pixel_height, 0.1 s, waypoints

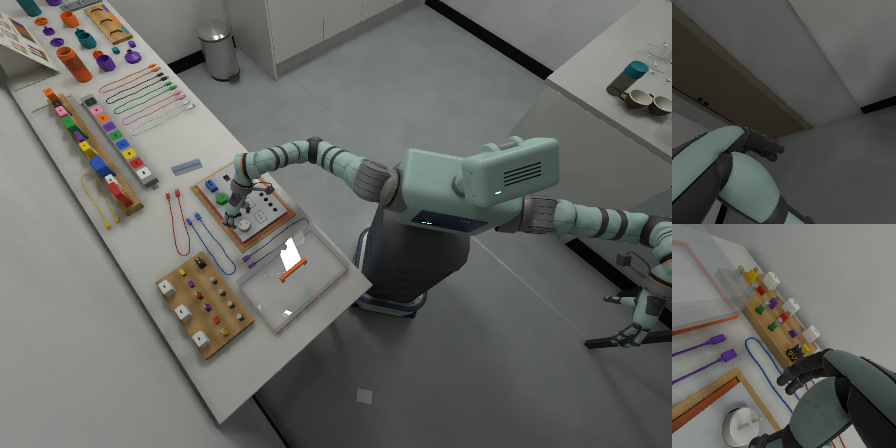R -261 917 460, 0 100 1, -62 1 -78, 54, tips 12 5 104, 20 72 105, 5 73 105. L 698 713 115, 0 100 0, 18 0 98, 81, tips 13 10 103, 18 -89 104, 3 -90 105. Base. Camera 1019, 5 90 44, 100 -6 0

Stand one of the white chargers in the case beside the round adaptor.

R230238103499500500501t500500500i500500500m500501500 L611319306500500500500 B500500500
